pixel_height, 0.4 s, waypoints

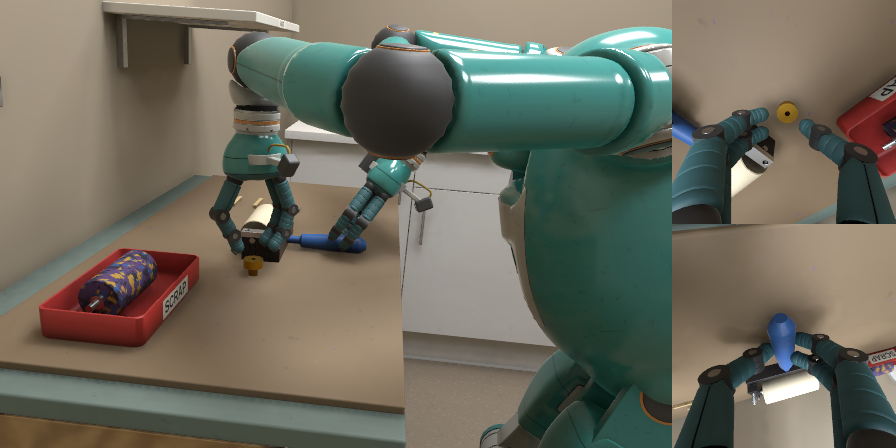R 28 275 853, -55 83 -13, -9 -21 -97, 18, tips 0 -19 145, 12 18 146, -12 14 145. L -95 253 742, 1 100 -1, -78 0 -62, 33, tips 0 25 145, 12 -25 147, -12 -24 146. Base. Camera 309, 2 29 96, 100 -7 0

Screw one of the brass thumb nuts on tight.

R341235034500500500485t500508497i500491497m500494498 L252243053500484500503t500502500i500499500m500499500
